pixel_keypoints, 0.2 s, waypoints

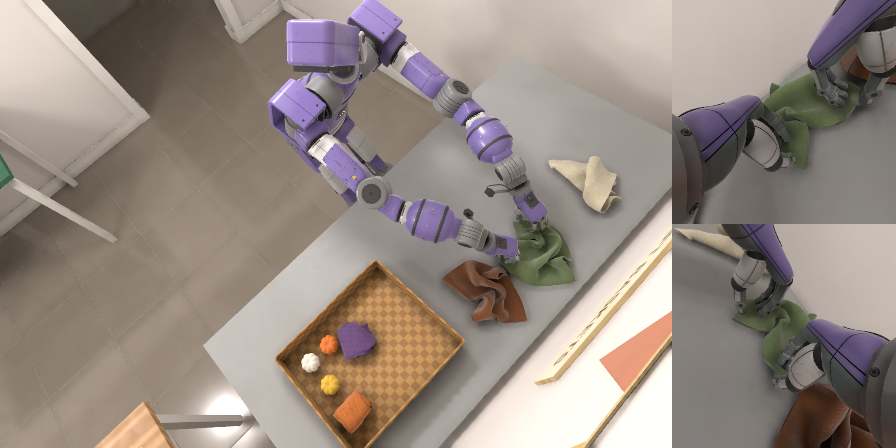R 520 92 1299, 25 41 88, 96 -1 -27, 15, tips 15 31 125, 21 62 126, 4 61 126, -12 62 122. L 606 3 1315, 25 47 85, -59 -63 51, 20, tips 15 -28 124, 21 -62 125, 4 -63 125, -13 -63 122. Base. Camera 1311, -19 -41 -89

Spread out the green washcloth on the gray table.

R667520500659542499667542501t500505500i500494500m500494500r500494500 L693473504684495502691505506t500496500i500505500m500505500r500505500 B500500500
